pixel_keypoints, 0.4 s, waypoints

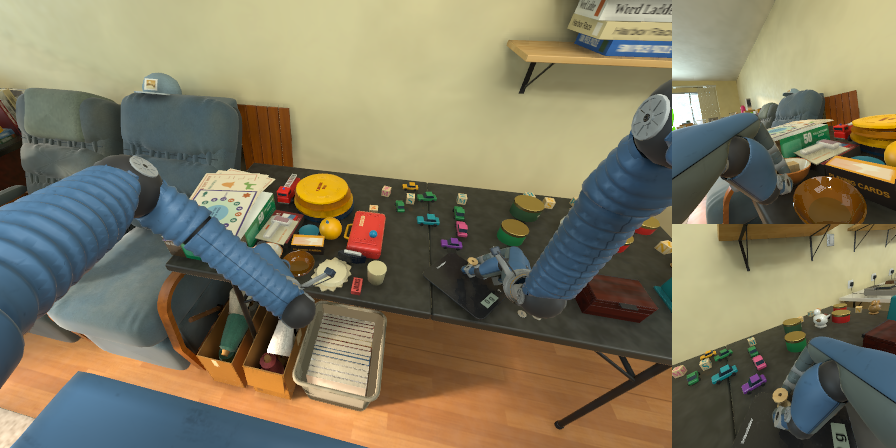R 441 135 920, -37 19 91, 83 -37 41, 10, tips 26 49 197, 29 99 200, 11 72 102, -19 68 90. L -209 127 942, -13 16 98, 73 68 -2, 0, tips 26 -64 197, 30 -87 200, 11 -72 102, -19 -69 91. Camera 765, 0 -75 -66

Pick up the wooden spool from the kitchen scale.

R686539440646548449650544445t502520494i503479493m500501499r500501500 L435534425441542435436536435t502482493i503520492m500501499r500500499
